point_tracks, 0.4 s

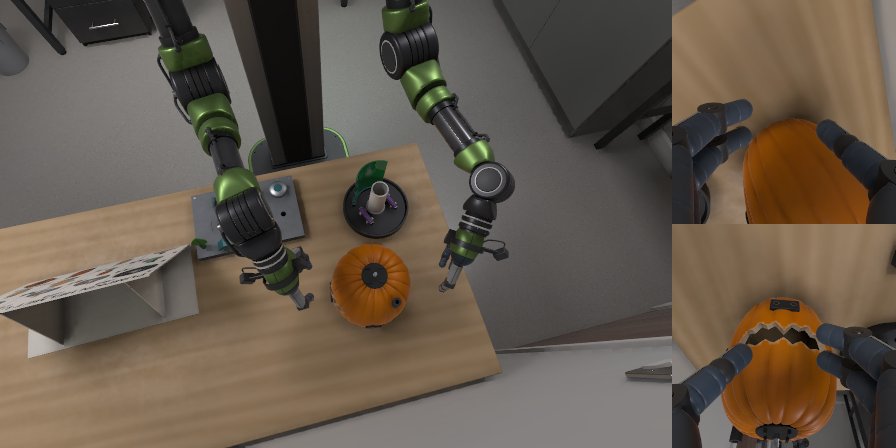R -64 121 766, 30 32 90, -23 -89 39, 48, tips 0 -33 146, 12 32 146, -12 32 146. L 250 115 824, -13 66 74, -35 67 -66, 48, tips 0 34 146, 12 -32 147, -12 -32 147. Base. Camera 959, 1 -36 -93
0: (279.7, 268.7, 0.658)
1: (307.8, 296.2, 0.753)
2: (301.5, 265.4, 0.780)
3: (0.000, -0.033, 0.146)
4: (0.012, 0.032, 0.146)
5: (-0.012, 0.032, 0.146)
10: (466.1, 240.9, 0.735)
11: (442.9, 285.6, 0.801)
12: (447.3, 262.6, 0.846)
13: (0.000, 0.034, 0.146)
14: (0.012, -0.032, 0.147)
15: (-0.012, -0.032, 0.147)
base: (0.000, 0.000, 0.000)

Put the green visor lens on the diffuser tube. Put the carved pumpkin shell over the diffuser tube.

0: (279.7, 269.0, 0.659)
1: (307.8, 296.6, 0.753)
2: (301.4, 265.6, 0.780)
4: (0.012, 0.033, 0.146)
5: (-0.012, 0.033, 0.146)
10: (473.0, 251.7, 0.698)
11: (442.3, 289.1, 0.780)
12: (442.2, 260.8, 0.817)
15: (-0.012, -0.033, 0.147)
